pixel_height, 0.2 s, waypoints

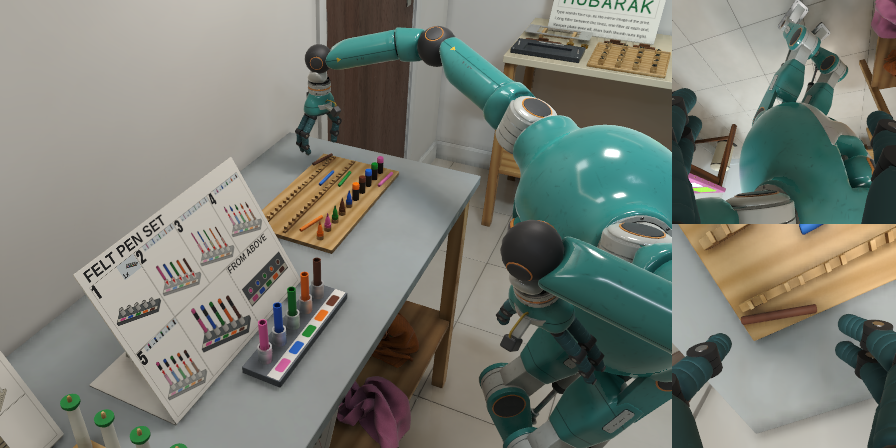R -46 821 1607, -1 100 -1, -76 -1 -65, 82, tips 0 -50 146, 12 49 147, -12 49 147. L 304 677 694, 31 91 28, -68 1 73, 126, tips 0 75 145, 12 -74 147, -12 -74 147. Base. Camera 888, 0 56 83, 100 0 0

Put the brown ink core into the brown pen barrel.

R320147051500501500501t500500500i500500500m500500500 L546341210 B500500500
